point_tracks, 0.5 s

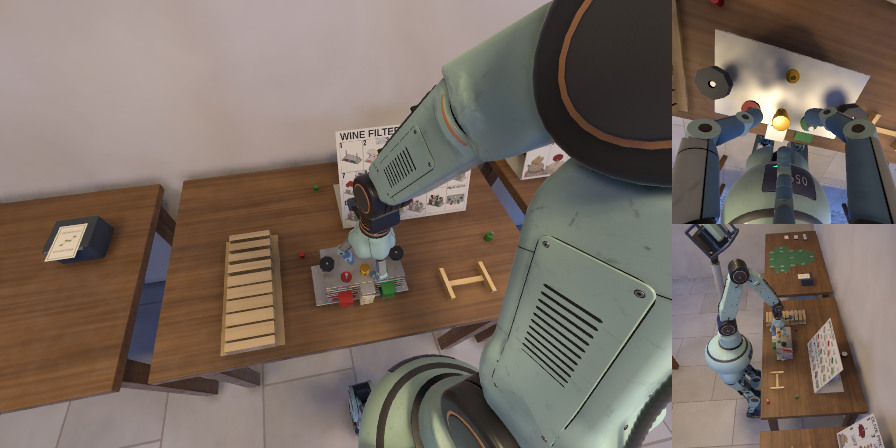R 72 87 649, -1 55 83, 100 7 -4, 53, tips 0 -35 147, 30 17 147, -29 17 146. Base. Head -10 56. Camera 754, 0 -56 -83
0: (371.6, 233.3, 0.549)
1: (350.1, 258.8, 0.651)
2: (381.2, 261.3, 0.648)
3: (0.000, -0.035, 0.147)
4: (0.030, 0.017, 0.147)
5: (-0.029, 0.017, 0.146)
base: (0.000, 0.000, 0.000)
head: (-0.175, 0.979)

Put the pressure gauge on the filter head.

0: (374.4, 196.6, 0.575)
1: (353.5, 230.9, 0.669)
2: (383.0, 223.9, 0.681)
3: (0.000, -0.037, 0.146)
4: (0.031, 0.018, 0.147)
5: (-0.031, 0.018, 0.147)
